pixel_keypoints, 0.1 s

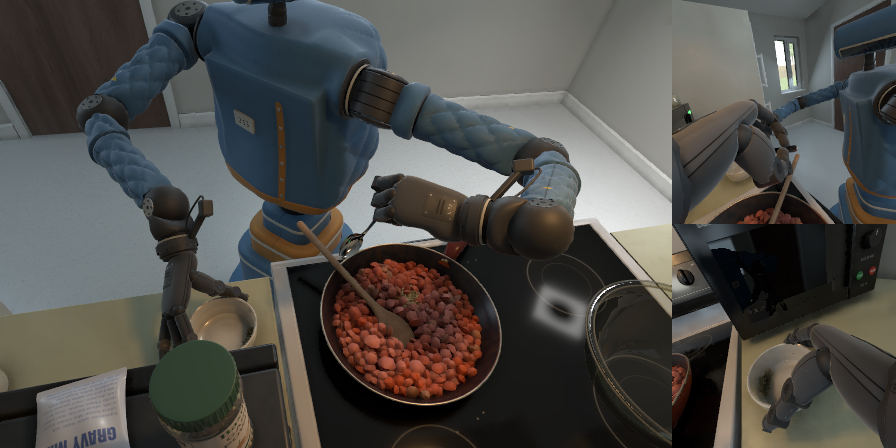R -183 167 663, 67 68 31, -38 67 -64, 96, tips 12 -14 120, 29 110 121, 6 107 127, -22 144 97. L 78 -33 624, -39 6 92, 87 34 34, 0, tips 17 -36 108, 24 -51 109, 6 -44 68, -13 -41 61. Camera 644, 8 -68 -73

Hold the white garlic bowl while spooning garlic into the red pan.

R330582503405612500367696505t500517505i499488504m500487501r500500500 L597451500556471501543462499t501496497i500503499m500500500r500500500
